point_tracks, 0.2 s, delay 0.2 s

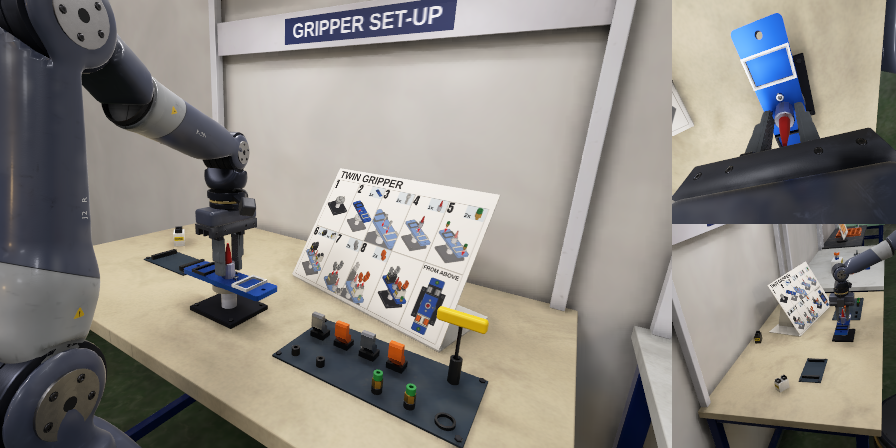R -211 83 728, -5 97 25, -54 19 -82, 31. Base. Camera 373, 5 -96 -26
0: (226.2, 205.7, 0.697)
1: (237.6, 261.7, 0.748)
2: (217.3, 269.0, 0.707)
base: (0.000, 0.000, 0.000)

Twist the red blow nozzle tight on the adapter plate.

0: (226.8, 205.9, 0.697)
1: (229.3, 260.9, 0.752)
2: (226.8, 270.4, 0.703)
